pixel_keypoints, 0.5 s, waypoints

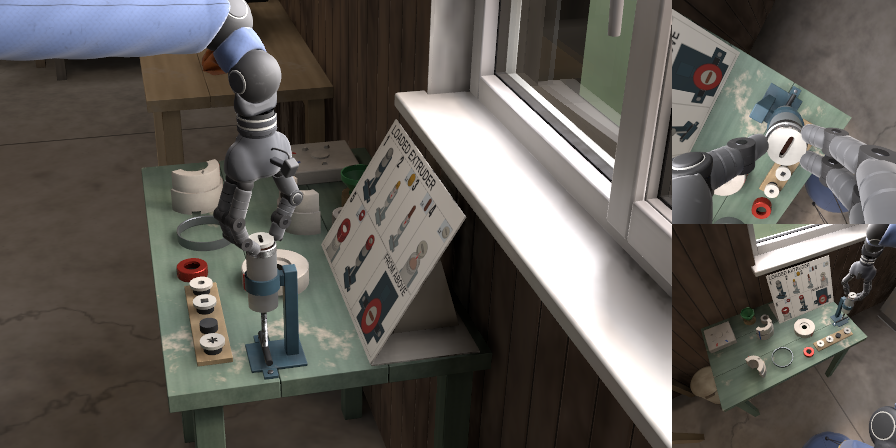R -117 16 1584, 0 88 47, -77 30 -56, 33, tips 0 -28 177, 15 27 178, -15 28 178. Base. Camera 990, 0 -88 -47

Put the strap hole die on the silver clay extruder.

R422412500440506501410524499t500496500i500504500m500504500 B500500500
